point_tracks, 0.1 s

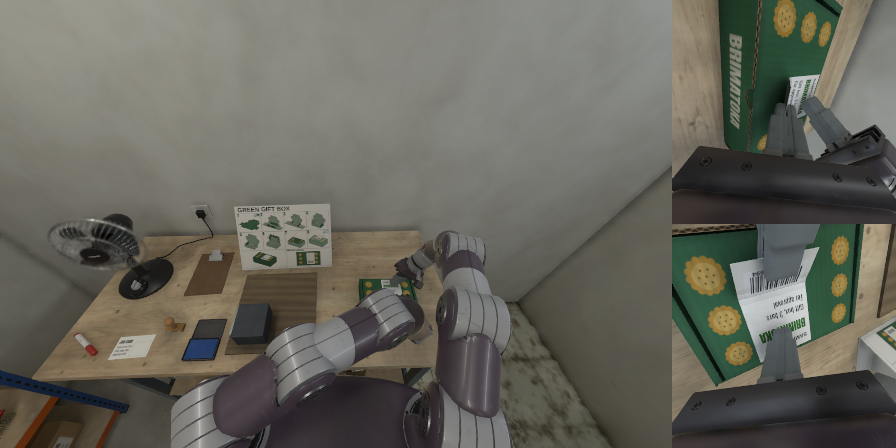R 234 238 913, -46 65 61, -89 -32 -32, 0. L 227 287 848, 0 -2 100, -1 -100 -2, 0. Base. Camera 884, 0 -73 -69
0: (412.1, 265.8, 0.839)
1: (394.4, 282.0, 0.916)
2: (390.5, 280.8, 0.910)
10: (404.8, 312.1, 0.728)
11: (394.9, 296.3, 0.847)
12: (394.9, 301.6, 0.848)
base: (0.000, 0.000, 0.000)

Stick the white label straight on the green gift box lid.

0: (411.9, 266.2, 0.841)
1: (394.3, 282.4, 0.918)
2: (390.3, 281.2, 0.911)
10: (405.0, 312.5, 0.725)
11: (395.1, 296.6, 0.845)
12: (395.1, 301.9, 0.845)
